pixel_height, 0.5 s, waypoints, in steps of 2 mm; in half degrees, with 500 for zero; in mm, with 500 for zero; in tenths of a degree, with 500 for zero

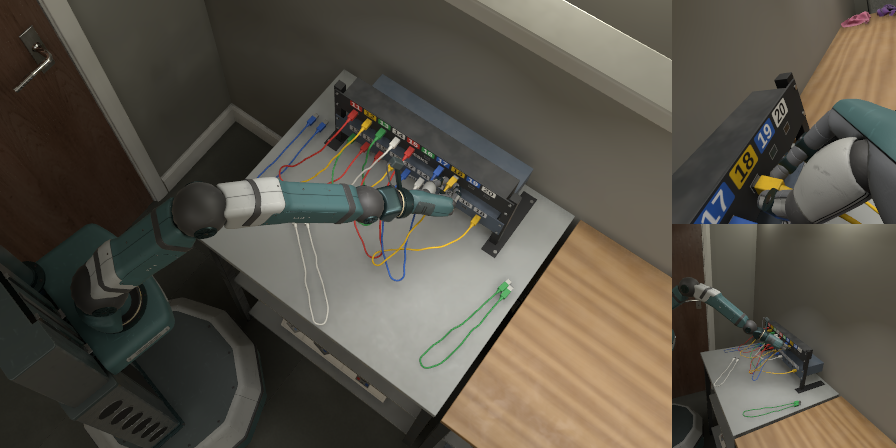R 234 1470 706, 44 53 72, 83 6 -55, 4, tips 15 33 124, 16 58 126, 7 45 62. Base. Camera 2480, -1 92 38, 100 1 0

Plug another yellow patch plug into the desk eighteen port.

R446190504491497497505t500498500i500504500m500500502 B500500500
